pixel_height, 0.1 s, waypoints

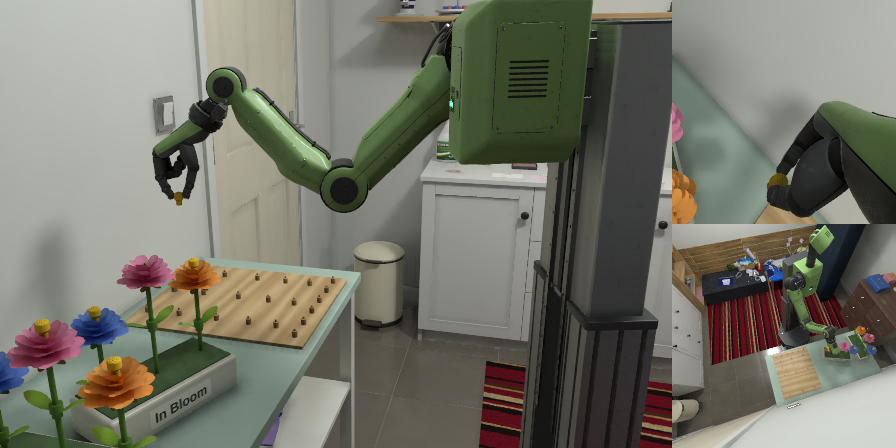R -304 289 1119, 1 100 0, -100 1 -2, 5, tips 16 32 124, 16 59 125, 7 44 67, -10 42 59. Base. Camera 643, 0 30 95, 100 1 0

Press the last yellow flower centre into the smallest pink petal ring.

R177191354501501500495t501506499i501495499m500500501r500499501 B501500586
